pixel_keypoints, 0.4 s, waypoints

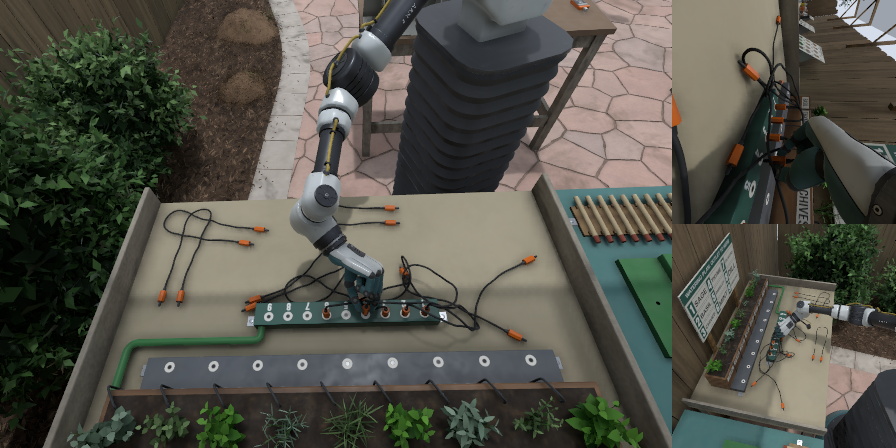R 63 170 717, 6 99 11, 98 -3 -21, 3, tips 14 33 124, 17 58 126, 7 45 62, -10 43 56, -22 42 51. Base. Camera 758, -4 -56 -83

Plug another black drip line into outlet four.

R526539509525623508533623510t503516495i502485495m500500500r500500500l501499501 B500500500
